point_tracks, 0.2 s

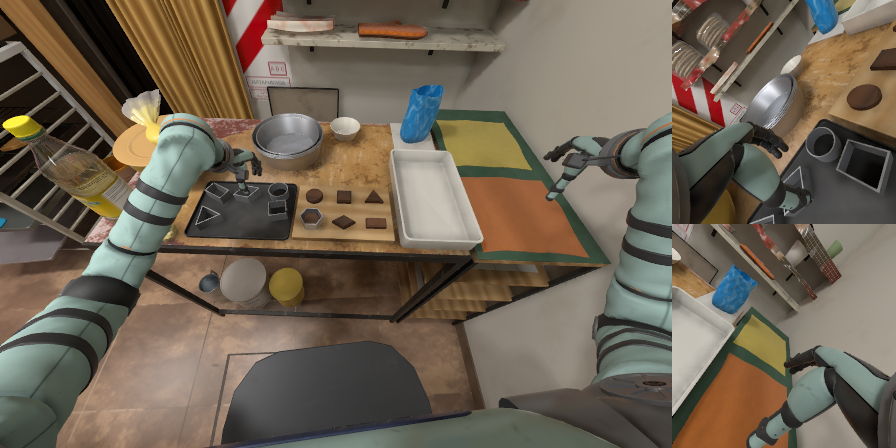R 421 -95 437, 5 42 91, 37 -85 38, 81, tips 13 -10 103, 18 89 104, 3 90 105. L -211 -108 564, -2 56 83, -21 81 -55, 53, tips 13 -7 104, 18 -72 105, 3 -72 105. Base. Camera 497, 2 -56 -83
0: (618.1, 123.8, 0.328)
1: (550.6, 195.0, 0.418)
2: (550.8, 155.3, 0.456)
3: (0.013, -0.010, 0.103)
4: (0.018, 0.089, 0.104)
5: (0.003, 0.090, 0.105)
10: (234.0, 138.6, 0.465)
11: (244.8, 190.7, 0.544)
12: (256.8, 170.3, 0.584)
13: (0.013, -0.007, 0.104)
14: (0.018, -0.072, 0.105)
15: (0.003, -0.072, 0.105)
base: (0.000, 0.000, 0.000)

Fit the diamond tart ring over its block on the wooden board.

0: (617.7, 123.7, 0.329)
1: (550.3, 195.0, 0.418)
2: (550.6, 155.2, 0.456)
10: (224.6, 139.9, 0.482)
11: (236.2, 190.0, 0.562)
12: (249.0, 170.3, 0.601)
13: (0.012, -0.006, 0.104)
14: (0.018, -0.071, 0.105)
